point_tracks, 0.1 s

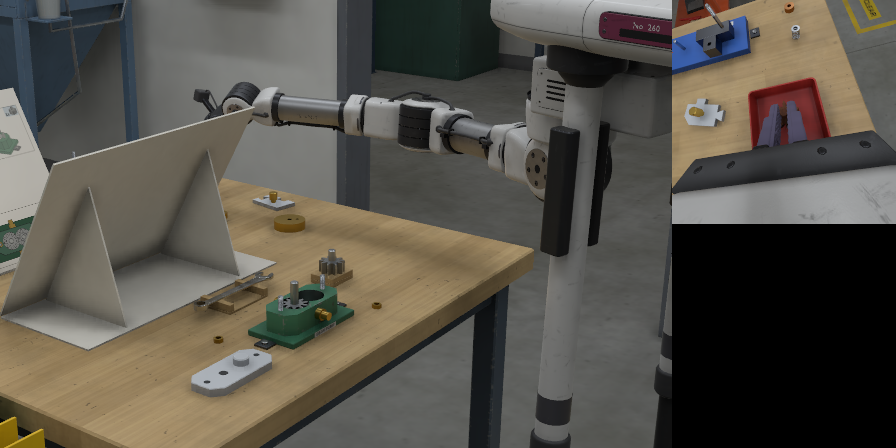R -307 -112 2249, -59 51 62, 59 -26 77, 11. Base. Camera 683, 0 -94 -33
0: (213.2, 133.7, 2.174)
1: (176.7, 169.1, 2.237)
2: (187.3, 165.8, 2.260)
base: (0.000, 0.000, 0.000)

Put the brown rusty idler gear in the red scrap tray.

0: (213.3, 134.4, 2.174)
1: (173.7, 170.4, 2.231)
2: (190.3, 165.4, 2.267)
